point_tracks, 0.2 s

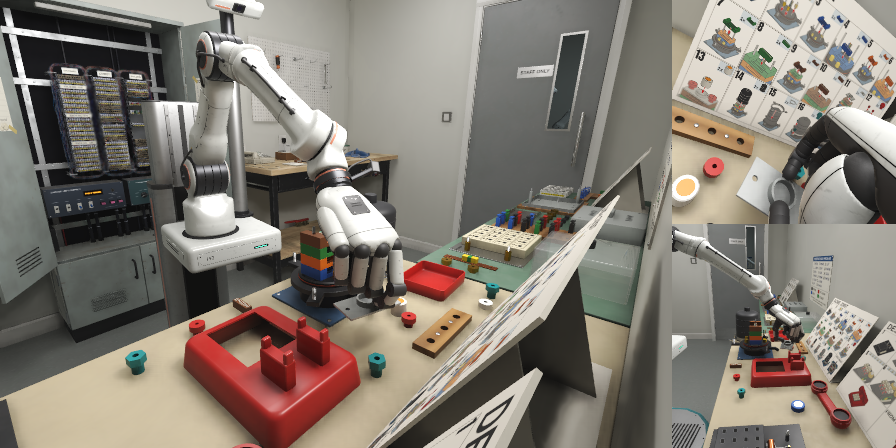R 54 130 581, 0 96 28, 50 24 -83, 17, tips 24 39 155, 25 90 157, 9 64 89, -14 61 79, -32 60 72. Base. Camera 361, 1 -96 -29
0: (369.3, 232.1, 0.548)
1: (361.1, 295.9, 0.596)
2: (373.9, 305.3, 0.566)
3: (0.024, 0.039, 0.155)
4: (0.025, 0.090, 0.157)
5: (0.009, 0.064, 0.089)
6: (-0.014, 0.061, 0.079)
7: (-0.032, 0.060, 0.072)
base: (0.000, 0.000, 0.000)

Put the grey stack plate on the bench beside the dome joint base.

0: (370.9, 253.9, 0.554)
1: (365.9, 318.0, 0.594)
2: (373.0, 324.0, 0.576)
3: (0.025, 0.049, 0.152)
4: (0.026, 0.081, 0.154)
7: (-0.031, 0.060, 0.072)
